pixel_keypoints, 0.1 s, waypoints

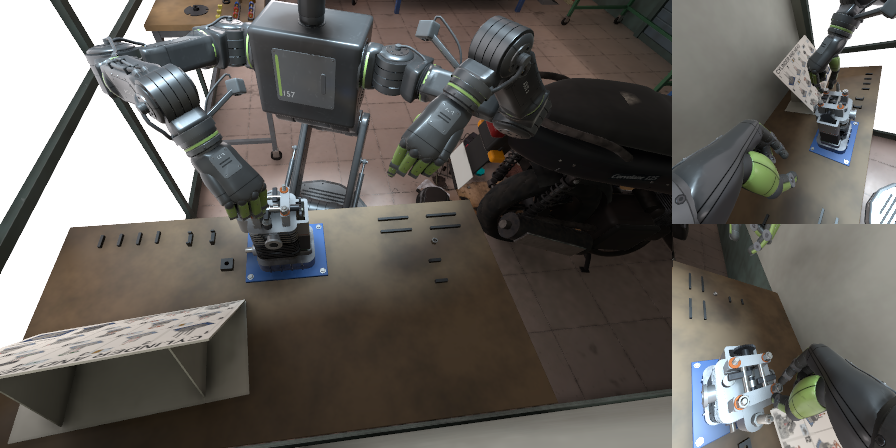R -155 -27 576, -5 56 83, 78 54 -31, 6, tips 16 32 125, 15 61 126, 7 45 69, -10 41 62, -21 41 56. L 112 -106 561, -25 41 87, 56 -68 48, 11, tips 15 -28 125, 15 -65 126, 7 -43 74, -10 -40 66, -22 -39 59. Base. Camera 1498, 3 -55 -83

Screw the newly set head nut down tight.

R403408501410470503422484500t493499499i506500499m500500499r500500498l499500499 L594339501563405498558417503t500500500i499499500m500500499r500500500l500500500 B500500500
